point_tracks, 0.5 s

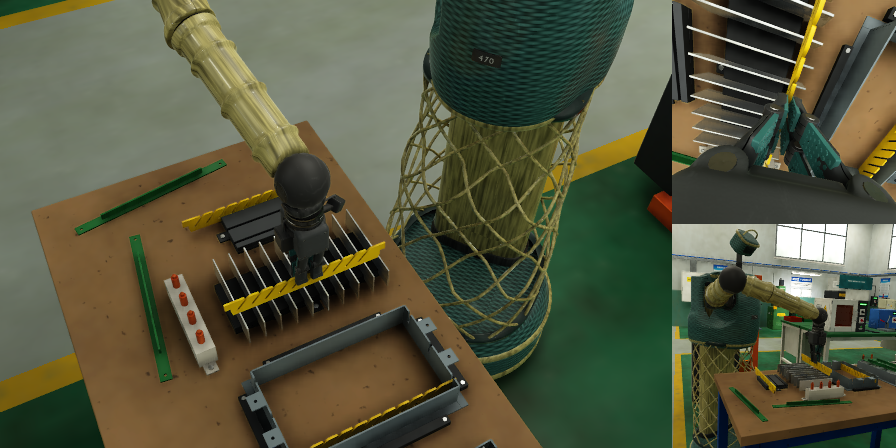R -52 83 1313, 0 65 76, 45 68 -58, 4. Base. Camera 1166, 0 -65 -76
0: (303.7, 226.0, 1.222)
1: (303.1, 264.7, 1.320)
2: (308.7, 274.1, 1.306)
base: (0.000, 0.000, 0.000)

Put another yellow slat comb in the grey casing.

0: (336.5, 283.2, 1.146)
1: (333.6, 321.1, 1.243)
2: (339.0, 330.1, 1.231)
